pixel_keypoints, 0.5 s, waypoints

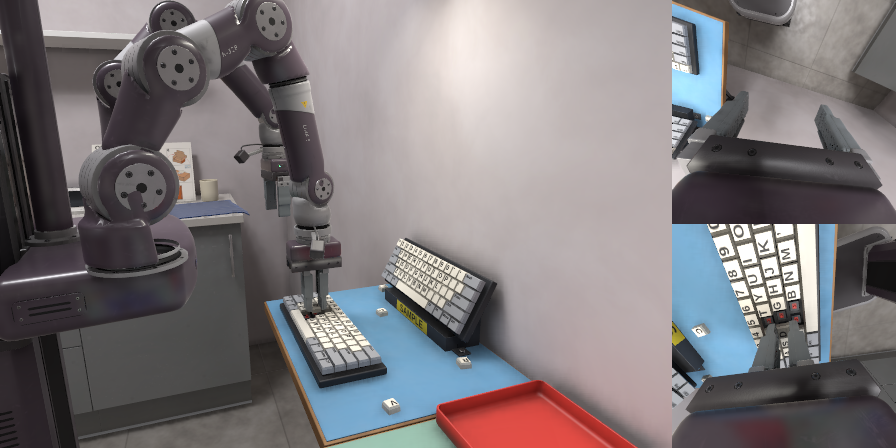R -40 151 810, 2 97 22, -95 9 -30, 17. L -146 -40 1050, 2 97 22, -44 -19 88, 94. Base. Camera 369, -2 -97 -22

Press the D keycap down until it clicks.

R476523499485610497471613501 L439402500 B500500500
